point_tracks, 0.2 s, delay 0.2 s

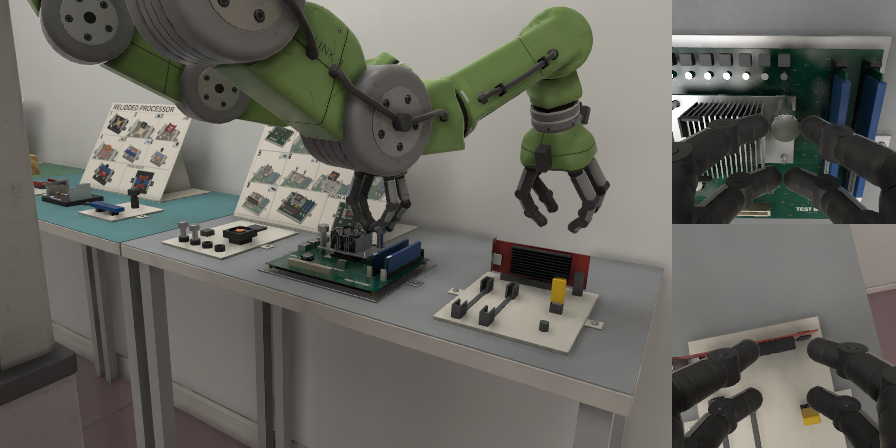R 336 -15 762, 29 80 52, 71 19 -68, 30, tips 18 -23 147, 18 23 147, -18 23 147, -18 -23 147. L 72 0 930, -5 98 20, 81 16 -57, 19, tips 18 18 146, 18 -18 146, -18 -9 143, -18 8 143. Base. Camera 1192, 1 -97 -25
0: (556.1, 141.1, 0.699)
1: (545.0, 210.0, 0.779)
2: (578.7, 215.8, 0.745)
3: (0.018, -0.023, 0.147)
4: (0.018, 0.023, 0.147)
5: (-0.018, 0.023, 0.147)
6: (-0.018, -0.023, 0.147)
10: (379.5, 156.7, 0.907)
11: (384.2, 224.9, 0.919)
12: (365.8, 221.5, 0.941)
13: (0.018, 0.018, 0.146)
14: (0.018, -0.018, 0.146)
15: (-0.018, -0.009, 0.143)
16: (-0.018, 0.008, 0.143)
base: (0.000, 0.000, 0.000)

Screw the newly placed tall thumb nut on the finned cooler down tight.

0: (556.0, 141.1, 0.699)
1: (544.8, 210.0, 0.779)
2: (578.8, 215.8, 0.745)
3: (0.018, -0.023, 0.146)
4: (0.018, 0.024, 0.147)
5: (-0.018, 0.024, 0.147)
6: (-0.018, -0.024, 0.147)
10: (384.1, 156.0, 0.906)
11: (394.9, 222.0, 0.935)
12: (372.1, 223.8, 0.920)
13: (0.018, 0.020, 0.146)
14: (0.018, -0.021, 0.146)
15: (-0.018, -0.018, 0.145)
16: (-0.018, 0.017, 0.145)
